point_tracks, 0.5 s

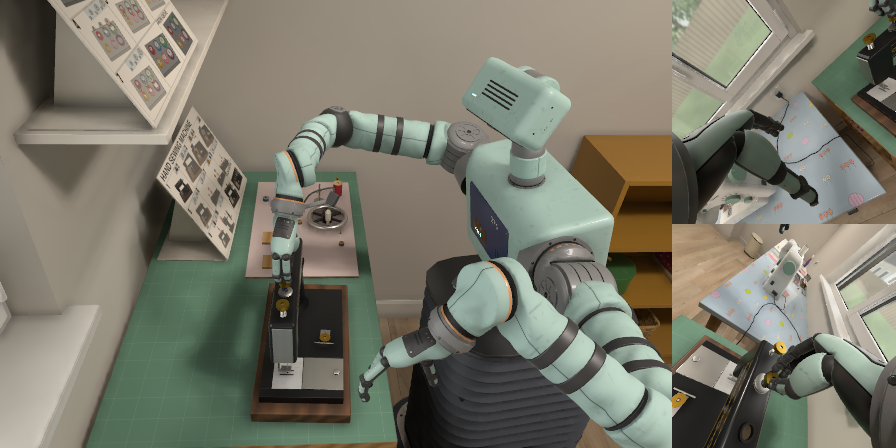R -95 96 1034, -3 80 60, -25 57 -78, 6, tips 13 30 104, 20 49 106, 5 49 106. L 89 224 752, -3 80 59, 98 -9 16, 81, tips 13 10 103, 18 -89 104, 3 -90 105. Base. Camera 966, 3 -81 -59
0: (283.8, 223.0, 0.963)
1: (287.4, 268.8, 1.045)
2: (283.0, 277.7, 1.024)
3: (0.013, 0.030, 0.104)
4: (0.020, 0.049, 0.106)
5: (0.005, 0.049, 0.106)
10: (407.9, 324.2, 0.681)
11: (433.1, 379.1, 0.760)
12: (363.4, 388.8, 0.744)
13: (0.013, 0.010, 0.103)
14: (0.018, -0.089, 0.104)
15: (0.003, -0.090, 0.105)
base: (0.000, 0.000, 0.000)

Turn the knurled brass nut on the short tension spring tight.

0: (282.4, 223.9, 0.964)
1: (280.0, 271.1, 1.042)
2: (288.6, 278.0, 1.027)
5: (0.005, 0.049, 0.105)
10: (407.7, 325.0, 0.681)
11: (433.0, 380.0, 0.760)
12: (363.3, 389.7, 0.744)
